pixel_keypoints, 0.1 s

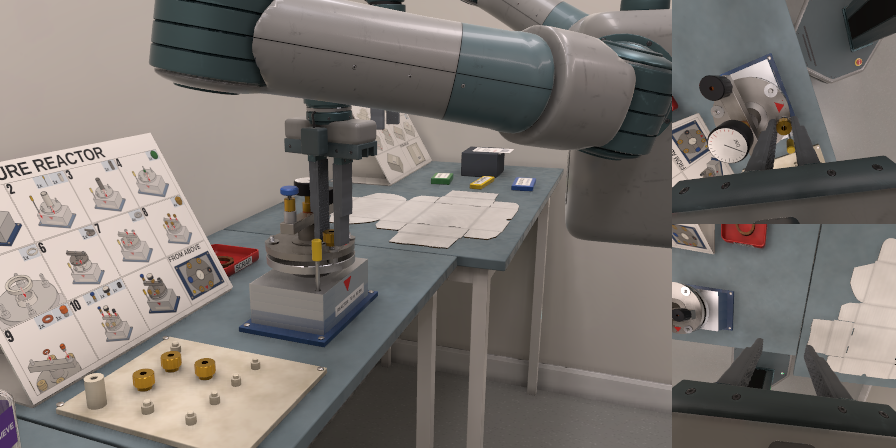R 91 -191 1229, 2 96 27, 41 -25 88, 70. L -6 15 967, 2 96 27, 80 15 -59, 24. Base. Camera 414, -2 -96 -27

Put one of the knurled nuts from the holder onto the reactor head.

R548244500539348500556340500 L493394501498518506492514497 B500500500
